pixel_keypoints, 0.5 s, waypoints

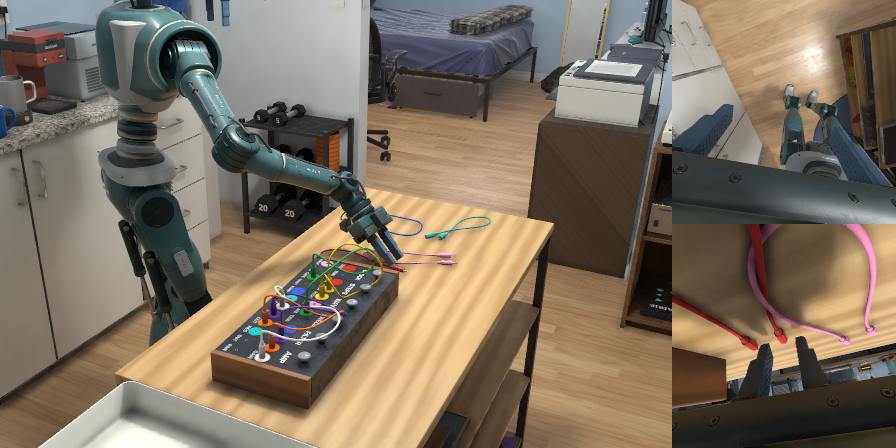R 138 80 1762, 58 81 -6, 56 -35 75, 27. L -362 -629 2263, -1 91 41, 51 35 -78, 110. Base. Camera 1621, 1 -91 -41

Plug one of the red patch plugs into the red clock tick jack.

R529501503553567503563555503 L380139500 B500500500
